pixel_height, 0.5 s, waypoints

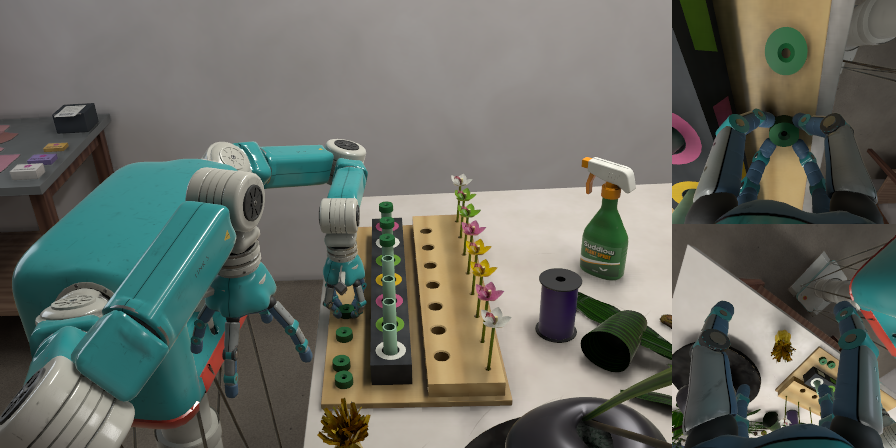R -151 559 715, 0 100 0, 20 0 98, 126, tips 0 -73 123, 72 0 123, 0 72 123, -72 0 123. L -41 839 1192, -1 100 0, -74 0 -67, 30, tips 0 22 123, 23 0 123, 0 -22 124, -23 0 123. Base. Camera 869, -4 47 88, 100 7 0

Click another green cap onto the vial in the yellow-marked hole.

R249349310 L344278098500500500482t500489496i484500494m500517493r514500495 B500500500
